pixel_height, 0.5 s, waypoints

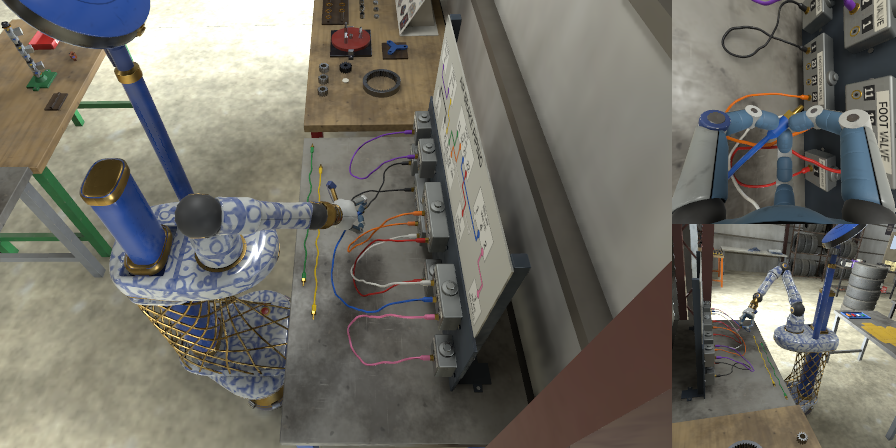R 41 1094 839, 51 68 53, 85 -28 -45, 12, tips 0 -15 132, 13 7 129, -11 7 133. Base. Camera 1305, -2 81 59, 100 3 0

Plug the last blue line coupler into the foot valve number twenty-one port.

R383217232520562519488t500506497i500500501m507492493 B500500500
